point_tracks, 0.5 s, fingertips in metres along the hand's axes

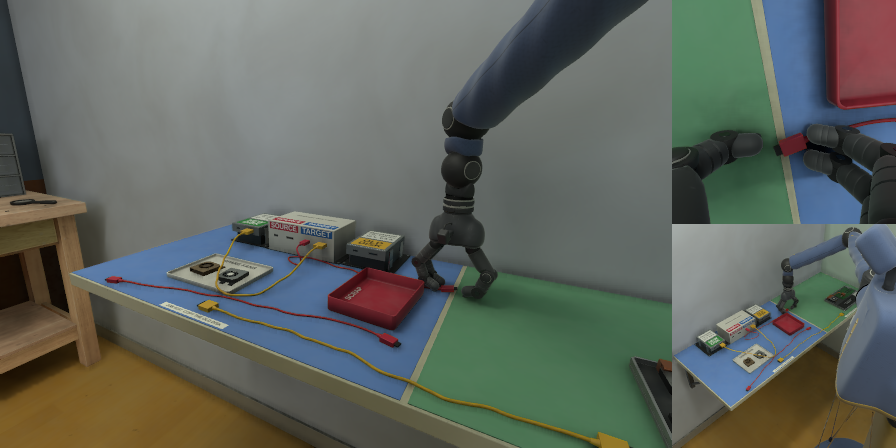R 251 146 734, 1 97 24, -75 -15 64, 44, tips 0 -34 158, 15 33 160, -15 32 160. Base. Camera 332, 2 -97 -26
0: (454.7, 237.2, 0.705)
1: (465.0, 294.4, 0.714)
2: (436.5, 286.2, 0.754)
3 thumb: (0.000, -0.034, 0.158)
4 index: (0.015, 0.033, 0.160)
5 middle: (-0.015, 0.032, 0.160)
base: (0.000, 0.000, 0.000)

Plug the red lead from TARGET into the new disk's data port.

0: (455.8, 233.1, 0.702)
1: (463.3, 290.1, 0.713)
2: (440.5, 282.8, 0.750)
3 thumb: (0.000, -0.027, 0.158)
4 index: (0.015, 0.028, 0.160)
5 middle: (-0.015, 0.027, 0.160)
